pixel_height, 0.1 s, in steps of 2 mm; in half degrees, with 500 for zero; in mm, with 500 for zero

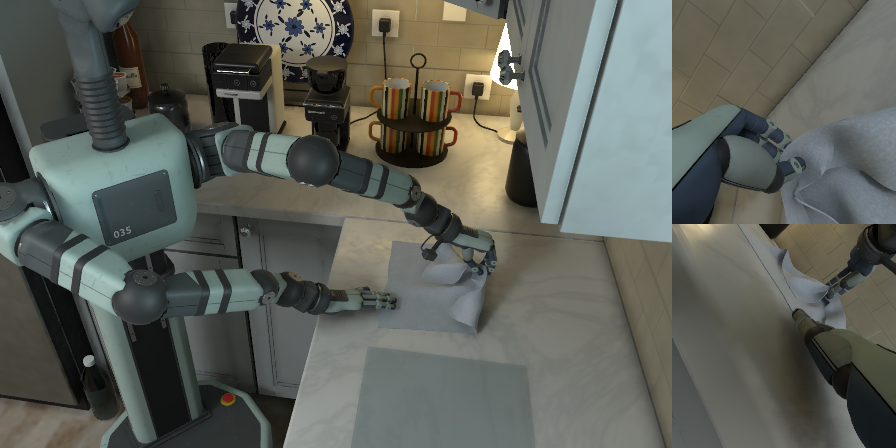R 41 948 931, 32 95 8, 91 -32 24, 26, tips 46 87 63, 23 121 81, 4 131 84, -15 122 81. L 313 852 982, 29 96 -3, -95 29 8, 0, tips 15 -34 103, 18 -49 104, 3 -40 105, -11 -41 102. Camera 1845, 0 59 80, 100 0 0

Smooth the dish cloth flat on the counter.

R355320447500500502496t500500500i500499501m500494507r500499502 L482269497500500500515t498508502i500496501m500487500r500490500
